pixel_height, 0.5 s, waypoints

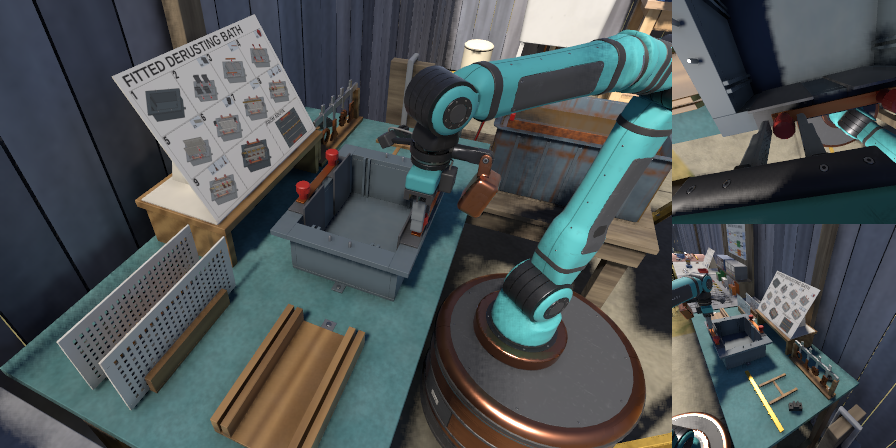R 155 483 586, 0 100 0, 42 0 91, 36. Base. Camera 639, 0 65 76, 100 0 0

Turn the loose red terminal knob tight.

R419216156500499500464 B500500500
